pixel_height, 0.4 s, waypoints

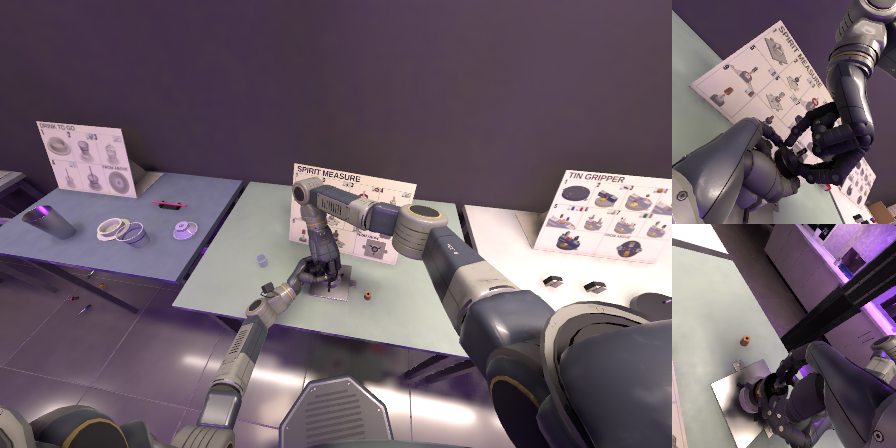R -18 610 356, 0 100 0, 37 0 -93, 29, tips 16 24 124, 24 68 125, 6 68 125, -10 42 57, -22 41 51. L -21 634 355, 99 0 14, 14 0 -99, 28, tips 15 -17 124, 16 -75 125, 7 -45 62, -10 -43 56, -22 -42 50. Base. Head -9 50. Camera 730, 0 76 64, 100 0 0

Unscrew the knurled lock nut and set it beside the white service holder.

R329262120500600501506t500498500i500504500m500504500r500499508l500498506 L328266096500500500485t501482497i501517497m500501501r500500500l500500500 E500500
